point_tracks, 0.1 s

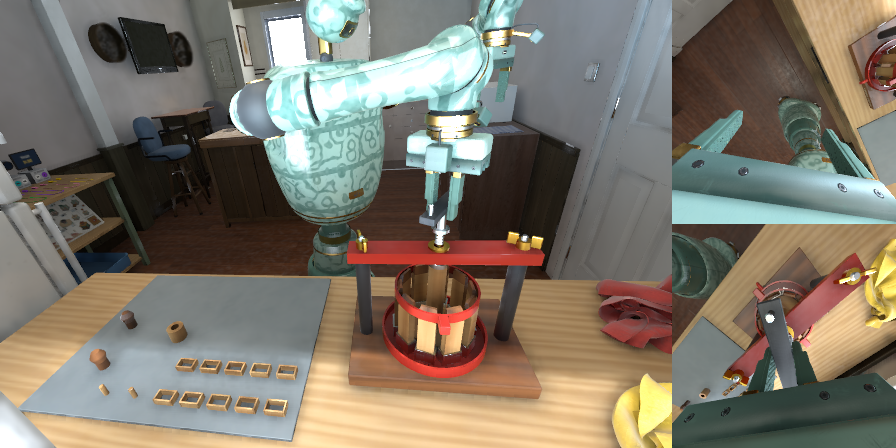R 174 -24 492, 8 88 46, 78 23 -58, 23. L 395 -321 778, 9 88 46, -80 34 -49, 110. Base. Camera 543, -9 -88 -47
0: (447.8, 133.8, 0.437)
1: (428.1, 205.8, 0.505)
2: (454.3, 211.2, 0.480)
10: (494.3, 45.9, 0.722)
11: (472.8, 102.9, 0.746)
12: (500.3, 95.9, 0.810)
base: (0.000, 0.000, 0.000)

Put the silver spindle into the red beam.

0: (448.4, 134.6, 0.436)
1: (436.0, 207.1, 0.500)
2: (446.5, 211.0, 0.484)
10: (494.2, 45.8, 0.723)
11: (472.7, 102.8, 0.746)
12: (500.1, 95.9, 0.811)
